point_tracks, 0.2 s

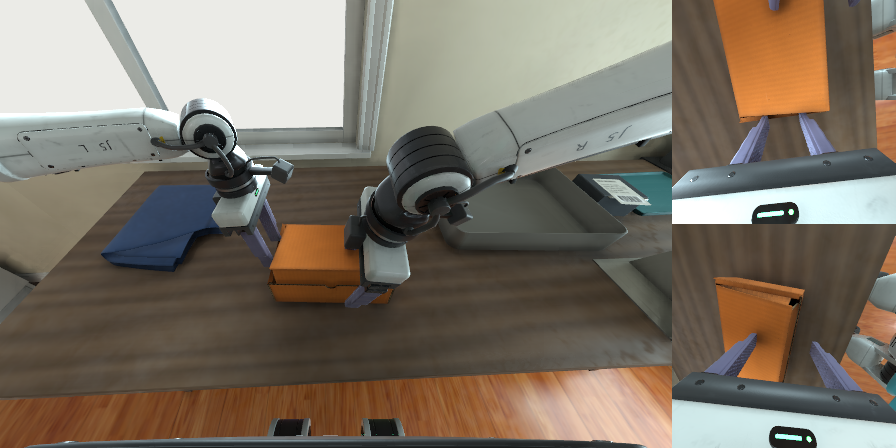R 31 89 417, -20 53 83, -2 84 -54, 100. L -138 52 479, 11 68 73, -1 73 -68, 56. Base. Head 0 47. Camera 1278, 0 -68 -73
0: (373.2, 241.3, 0.318)
1: (350.7, 242.1, 0.449)
2: (352.2, 304.3, 0.385)
10: (248.9, 206.2, 0.392)
11: (266.7, 262.5, 0.453)
12: (274.1, 233.8, 0.505)
base: (0.000, 0.000, 0.000)
head: (-0.001, 0.820)

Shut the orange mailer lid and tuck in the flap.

0: (366.4, 244.6, 0.323)
1: (349.7, 249.4, 0.454)
2: (351.3, 310.6, 0.383)
10: (249.4, 207.7, 0.395)
11: (266.9, 263.6, 0.456)
12: (274.3, 234.9, 0.508)
head: (-0.004, 0.817)
